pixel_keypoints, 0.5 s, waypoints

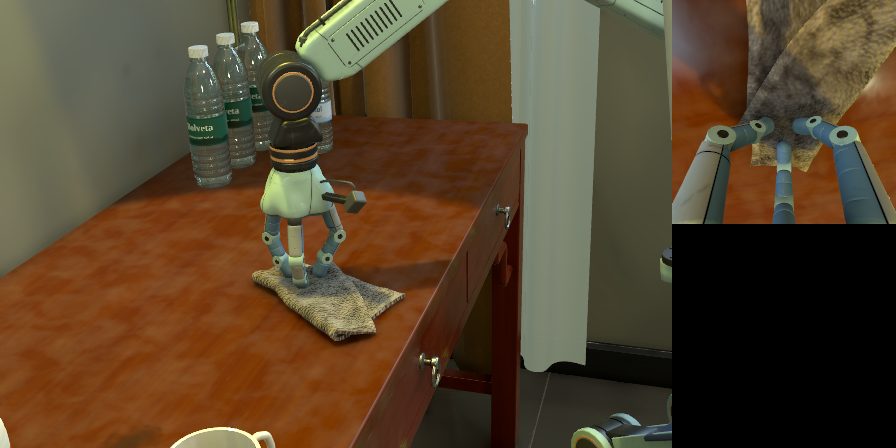R -43 62 1180, 6 92 39, -90 22 -37, 25, tips 0 -21 147, 18 10 146, -17 10 146. Camera 537, -6 -92 -39

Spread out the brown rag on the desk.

R472416484490541483464550486t500505500i497499501m503498501
